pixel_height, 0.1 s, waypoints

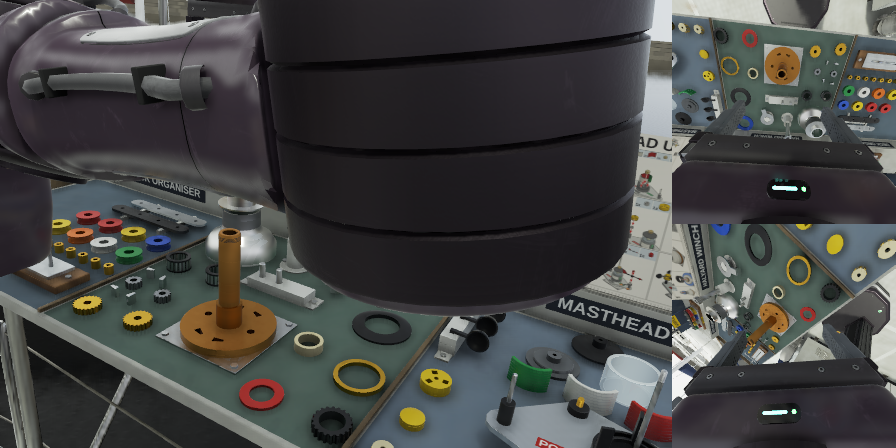R 74 249 551, -31 82 48, 8 53 -85, 110. L -140 91 758, 0 100 0, -87 0 50, 110. Base. Camera 501, 3 37 93, 100 -8 0

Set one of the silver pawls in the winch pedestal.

R368250242517468486500 L229075410500500500500 B500500500
